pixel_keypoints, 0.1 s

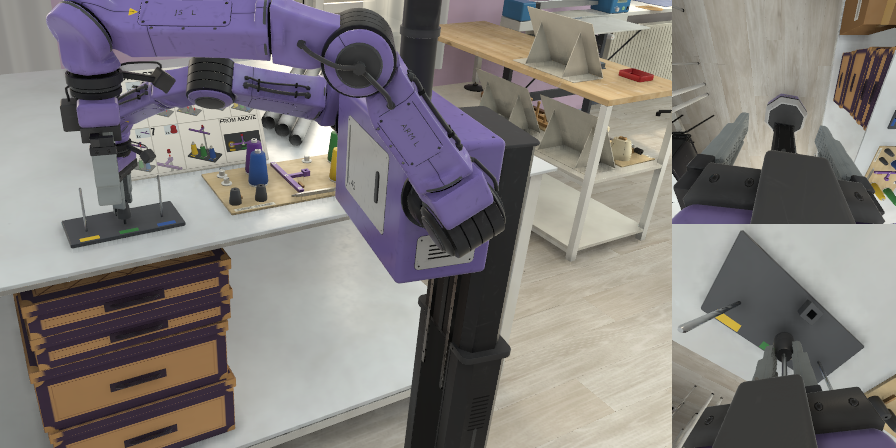R -507 -56 1604, -4 88 48, 20 -46 87, 24. L -314 -61 931, -4 88 48, -31 -46 83, 94. Base. Camera 1689, 4 -88 -48

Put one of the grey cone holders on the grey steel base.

R284406506287477512291472499 L262307500
